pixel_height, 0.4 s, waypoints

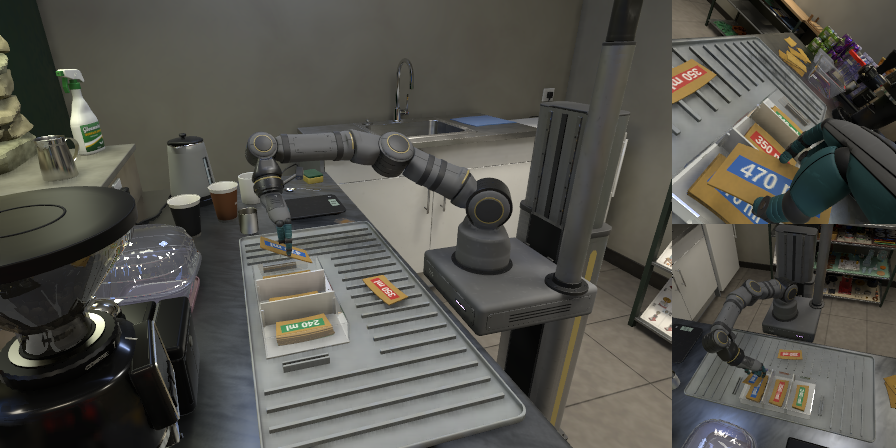R -120 401 807, 7 100 3, 25 1 -97, 28, tips 13 11 105, 13 67 105, 6 38 53. Base. Camera 509, -1 40 92, 100 3 0

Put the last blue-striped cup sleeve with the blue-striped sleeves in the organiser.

R288249097499501500485t500510499i500492499m500500500 B500500500
